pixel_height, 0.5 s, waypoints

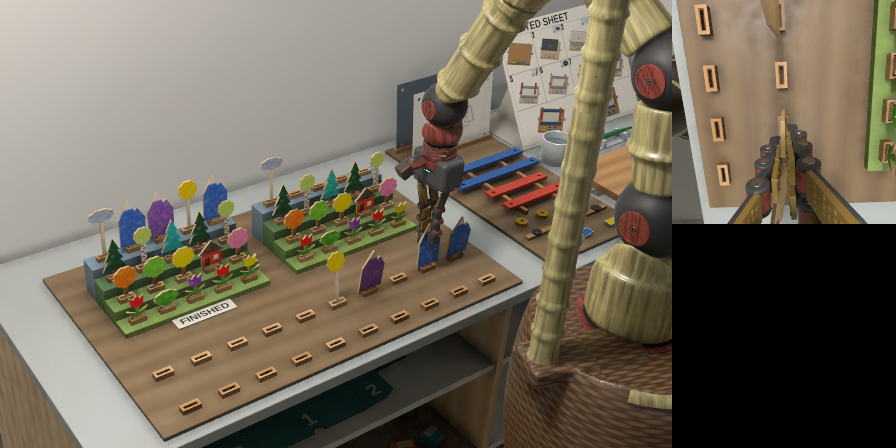R 225 1064 1608, 0 100 -1, -58 1 82, 3. Base. Camera 1155, 2 55 84, 100 -4 0

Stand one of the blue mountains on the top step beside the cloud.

R428202157500500500497 B500500500
